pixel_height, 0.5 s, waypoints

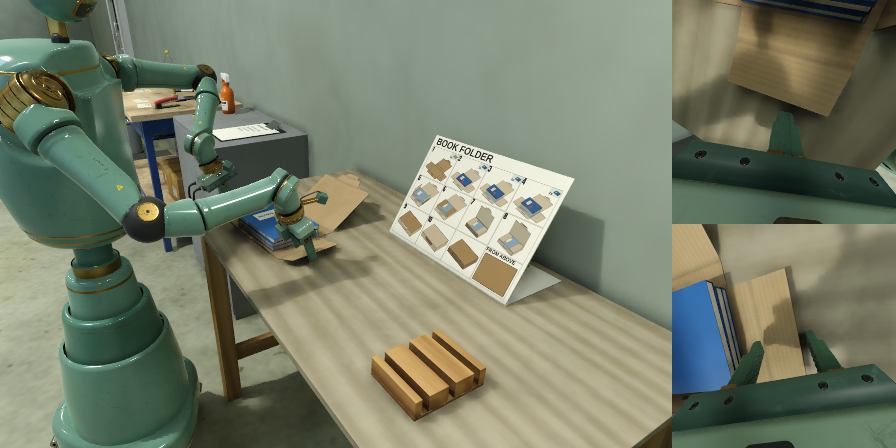R -85 565 1036, 20 93 32, 61 14 -78, 60. L -340 567 1365, 34 93 11, -72 33 -61, 0. Base. Camera 592, 0 43 90, 100 1 0

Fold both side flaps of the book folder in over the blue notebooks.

R302240044518500513500 L235200030482500486500 B500500500
